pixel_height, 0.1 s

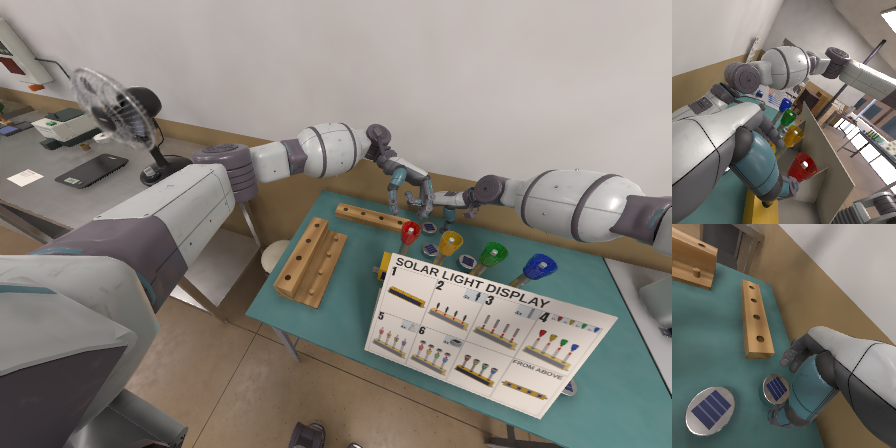R 368 635 568, 0 100 0, -59 0 81, 72, tips 21 12 153, 33 104 155, 9 104 155. L 205 440 437, -13 44 -89, -99 0 15, 36, tips 21 -19 153, 21 -97 155, 9 -54 93. Base. Camera 692, 0 75 66, 100 0 0

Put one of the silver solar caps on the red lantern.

R432221055500500500501t500500500i500500500m500499500 L409210250500500500499t500500500i500501500m500501499 B500500500
